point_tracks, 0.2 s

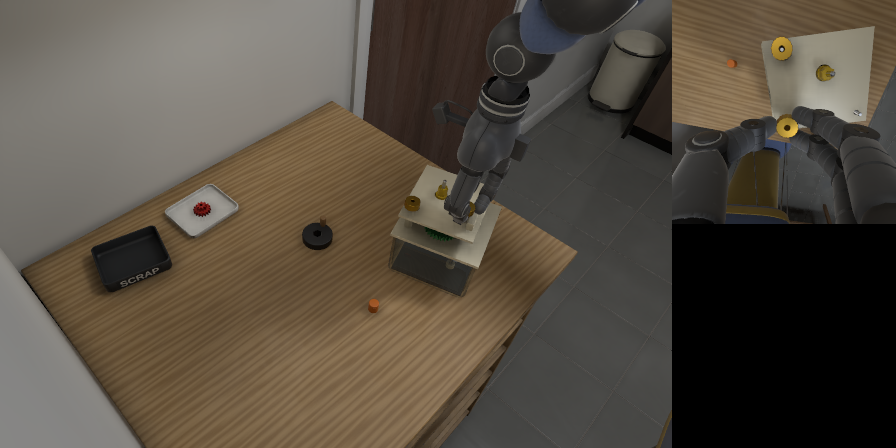R 202 -28 772, -4 66 75, 60 -58 54, 15, tips 0 -19 176, 15 18 178, -15 18 178. Base. Camera 754, 3 -67 -74
0: (486.7, 144.0, 0.682)
1: (460.8, 210.9, 0.763)
2: (471.1, 198.3, 0.782)
3: (0.000, -0.019, 0.176)
4: (0.015, 0.018, 0.178)
5: (-0.015, 0.018, 0.178)
base: (0.000, 0.000, 0.000)

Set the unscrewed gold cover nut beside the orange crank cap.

0: (475.0, 160.6, 0.671)
1: (450.3, 222.8, 0.757)
2: (460.2, 217.9, 0.764)
3: (0.000, -0.011, 0.173)
4: (0.015, 0.010, 0.176)
5: (-0.015, 0.014, 0.177)
